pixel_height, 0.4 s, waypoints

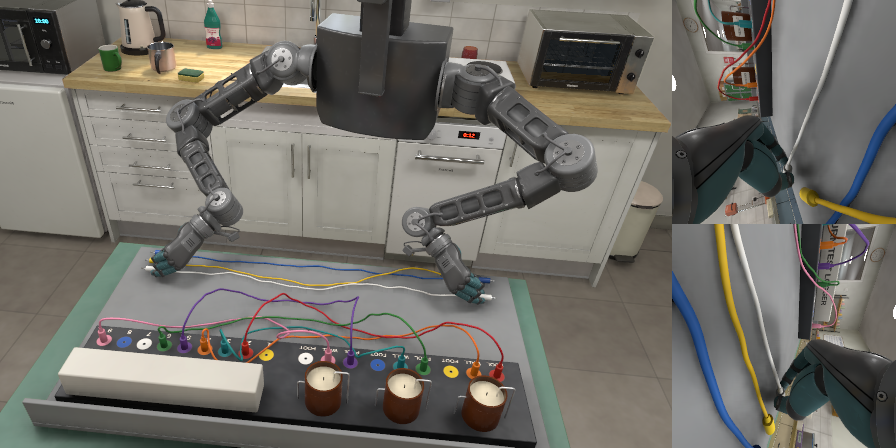R -408 871 999, -82 57 8, -10 0 -100, 0, tips 15 36 123, 17 59 125, 7 44 64, -10 42 56. L 365 866 924, 82 57 -7, 8 1 100, 1, tips 15 -35 123, 17 -58 125, 6 -45 63, -10 -42 56. Base. Camera 899, 2 59 81, 100 -3 0

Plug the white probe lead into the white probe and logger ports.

R151253096486512484499t501508498i500492497m500501499r500500500 L465275114492489519499t503491498i500509497m500500499r500500500 B500500500
